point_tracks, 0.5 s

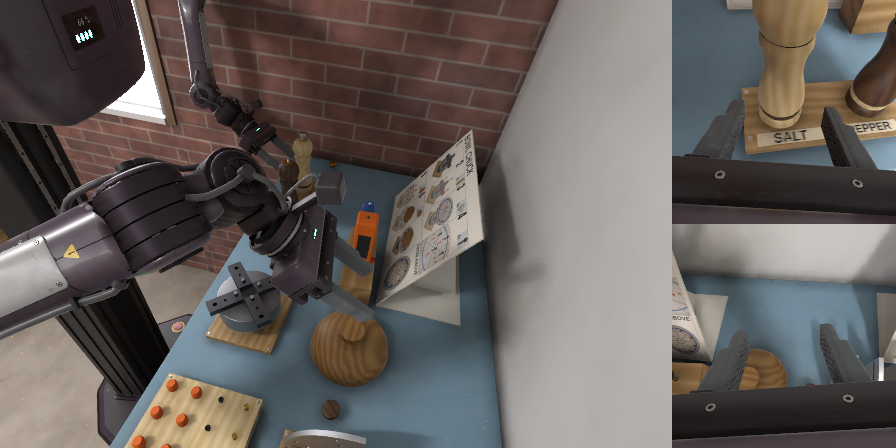R 33 82 451, 69 56 46, -6 67 -74, 60. L -156 -192 1050, 76 65 9, -42 59 -69, 66. Base. Camera 680, 8 -73 -67
0: (290.2, 236.4, 0.396)
1: (361.0, 263.8, 0.480)
2: (360.6, 315.1, 0.421)
10: (250.7, 131.0, 1.040)
11: (274.4, 165.1, 1.021)
12: (289.6, 151.7, 1.080)
base: (0.000, 0.000, 0.000)

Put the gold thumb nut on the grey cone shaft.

0: (289.6, 236.4, 0.395)
1: (360.5, 263.8, 0.480)
2: (360.1, 315.1, 0.421)
10: (264.0, 121.4, 1.049)
11: (274.4, 162.6, 1.041)
12: (295.1, 152.2, 1.093)
